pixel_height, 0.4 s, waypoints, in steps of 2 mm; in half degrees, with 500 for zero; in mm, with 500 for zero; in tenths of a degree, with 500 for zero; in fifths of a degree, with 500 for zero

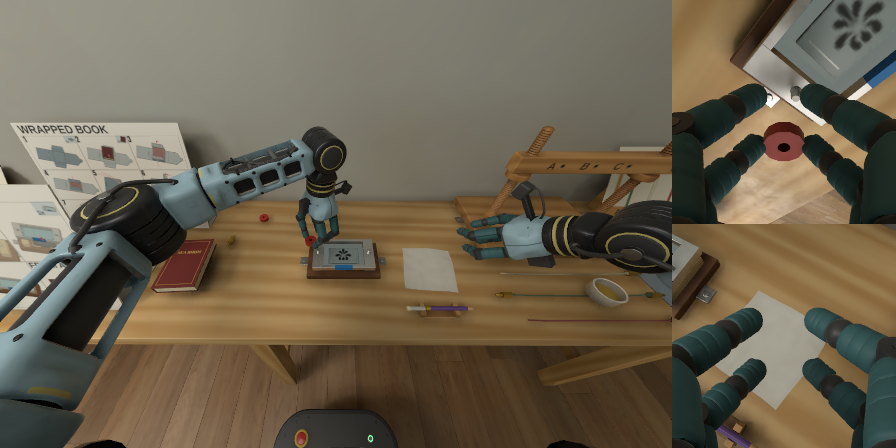R 287 356 308, -35 71 62, 87 -1 50, 24, tips 19 -20 131, 19 20 131, -19 20 131, -19 -20 131. L -48 420 365, -11 99 -8, 65 1 -76, 19, tips 19 17 131, 19 -18 131, -19 -20 131, -19 20 131. Base. Head 0 46. Camera 1336, 0 72 69, 100 0 0

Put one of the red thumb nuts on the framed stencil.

R472235490500500500500t500500500i500500500m500500500r500499500 L322240448501497499501t500500500i500500500m500514495r500486495 B500500500 E500500
